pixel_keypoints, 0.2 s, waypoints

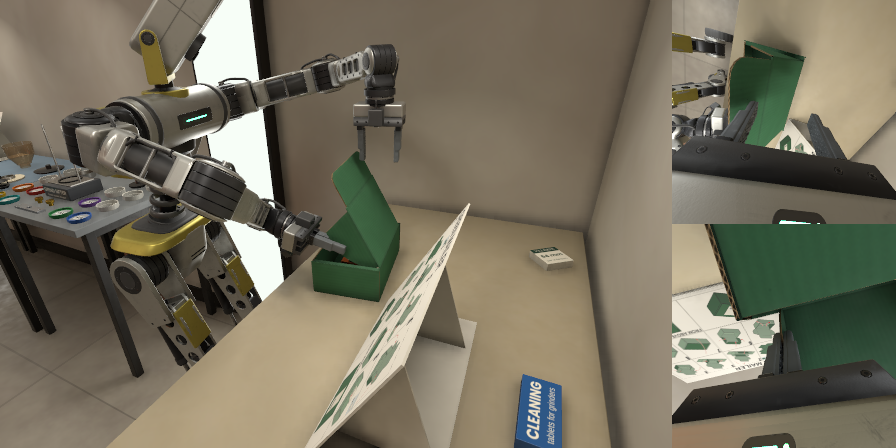R 11 52 866, 92 35 -20, 35 -43 83, 2. L 103 -162 914, 4 90 43, 95 10 -30, 70. Base. Camera 548, -4 -90 -43

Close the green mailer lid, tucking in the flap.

R457505500503536503506531497 L540320501 B500500500
